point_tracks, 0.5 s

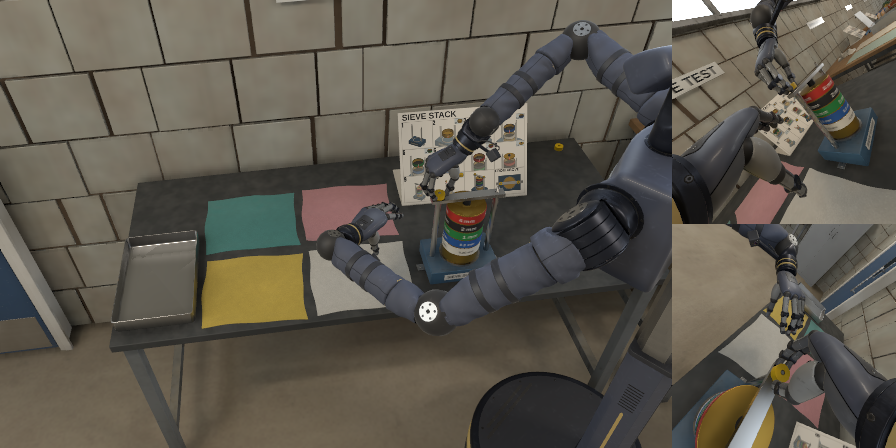R 273 -81 1576, 3 72 69, -97 19 -17, 21, tips 15 27 124, 24 63 125, 6 63 126, -10 43 56, -22 42 51. L 135 23 1567, 41 29 87, -52 85 -3, 96, tips 15 12 123, 21 -106 124, 4 -106 125, -13 -107 122, -28 -104 102. Base. Camera 1324, -3 -72 -69
0: (442.9, 156.0, 1.493)
1: (445.8, 190.9, 1.579)
2: (431.1, 193.8, 1.572)
3: (0.015, 0.027, 0.124)
4: (0.024, 0.063, 0.125)
5: (0.006, 0.063, 0.126)
6: (-0.010, 0.043, 0.056)
7: (-0.022, 0.042, 0.051)
10: (370.1, 218.5, 1.463)
11: (374.7, 250.6, 1.565)
12: (397.7, 213.0, 1.569)
13: (0.015, 0.012, 0.123)
14: (0.021, -0.106, 0.124)
15: (0.004, -0.106, 0.125)
16: (-0.013, -0.107, 0.122)
17: (-0.028, -0.104, 0.102)
base: (0.000, 0.000, 0.000)

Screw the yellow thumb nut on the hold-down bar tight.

0: (442.8, 156.0, 1.495)
1: (443.3, 193.1, 1.575)
2: (433.4, 191.6, 1.580)
3: (0.016, 0.043, 0.120)
4: (0.022, 0.055, 0.123)
5: (0.005, 0.052, 0.121)
7: (-0.021, 0.042, 0.051)
10: (370.1, 218.3, 1.464)
11: (374.8, 250.4, 1.566)
12: (397.8, 212.9, 1.570)
